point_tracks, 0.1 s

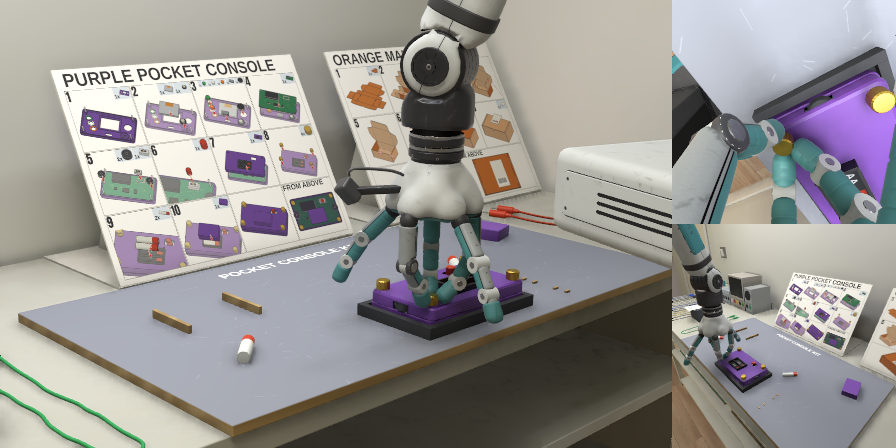R 105 74 1183, -2 97 25, 64 -18 75, 12, tips 0 -13 147, 102 -33 138, 8 11 147, -9 12 147, -102 -33 138. Base. Camera 424, 2 -97 -25
0: (433.8, 184.4, 1.154)
1: (421.1, 293.2, 1.171)
2: (437.6, 286.8, 1.195)
3: (0.000, -0.013, 0.147)
4: (0.102, -0.033, 0.138)
5: (0.008, 0.011, 0.147)
6: (-0.009, 0.012, 0.147)
7: (-0.102, -0.033, 0.138)
base: (0.000, 0.000, 0.000)

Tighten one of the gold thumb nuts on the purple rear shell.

0: (434.4, 184.4, 1.153)
1: (422.1, 291.2, 1.178)
2: (437.8, 289.1, 1.186)
3: (0.000, -0.010, 0.146)
4: (0.103, -0.034, 0.138)
5: (0.004, 0.009, 0.145)
6: (-0.006, 0.009, 0.145)
